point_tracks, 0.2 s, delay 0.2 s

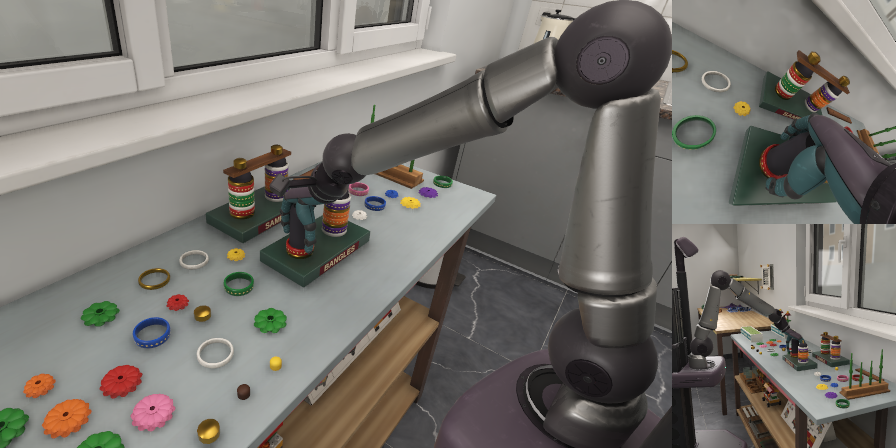R -72 24 840, -8 85 53, -53 -48 69, 63, tips 15 8 125, 21 86 126, 4 86 125, -13 85 122, -27 86 110. Base. Camera 536, 8 -85 -53
0: (300.3, 179.9, 0.777)
1: (308.3, 246.3, 0.811)
2: (288.1, 224.8, 0.869)
3: (0.015, 0.008, 0.125)
4: (0.021, 0.086, 0.126)
5: (0.004, 0.086, 0.125)
6: (-0.013, 0.085, 0.122)
7: (-0.027, 0.086, 0.110)
base: (0.000, 0.000, 0.000)

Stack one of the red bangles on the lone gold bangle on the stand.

0: (299.9, 176.0, 0.772)
1: (308.4, 243.2, 0.806)
2: (287.6, 221.3, 0.864)
3: (0.015, 0.007, 0.124)
5: (0.004, 0.087, 0.125)
6: (-0.013, 0.087, 0.122)
7: (-0.027, 0.088, 0.109)
